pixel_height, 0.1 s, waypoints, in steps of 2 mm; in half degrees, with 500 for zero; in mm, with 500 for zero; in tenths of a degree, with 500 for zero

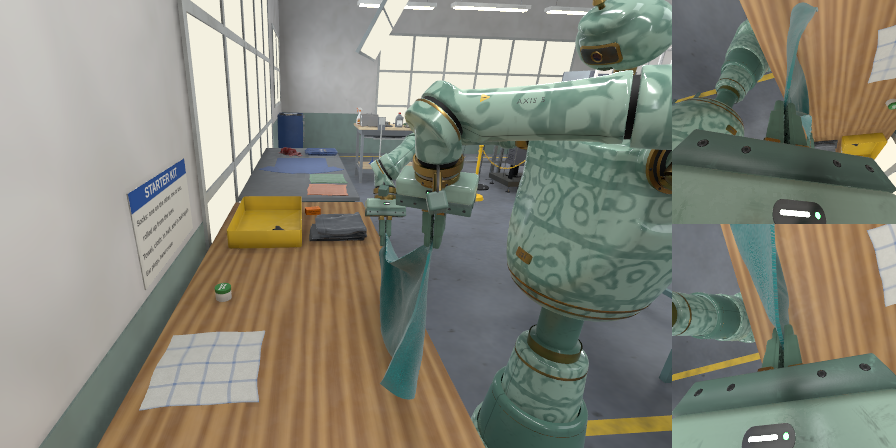R 148 414 940, 0 90 -43, -100 -1 -2, 3. L 166 235 552, 14 95 29, -90 0 44, 4. Base. Camera 1518, 1 36 93, 100 -2 0

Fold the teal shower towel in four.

R384239555503499500497 L432241639501495499498 B500500500
